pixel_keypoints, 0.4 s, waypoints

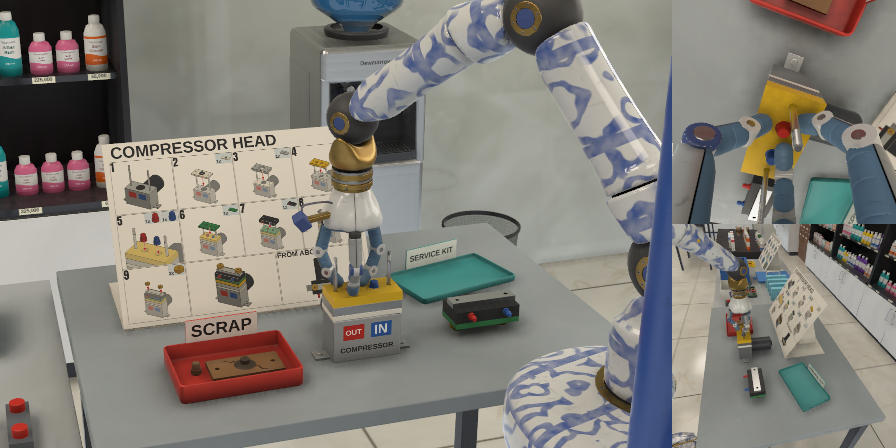R 22 84 1667, 0 93 37, -12 -37 92, 24, tips 0 -21 146, 17 10 146, -17 10 146. Base. Camera 797, 1 -93 -36

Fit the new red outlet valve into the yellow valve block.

R515454496516578495512558498t500499500i499500499m502499499 B500500500
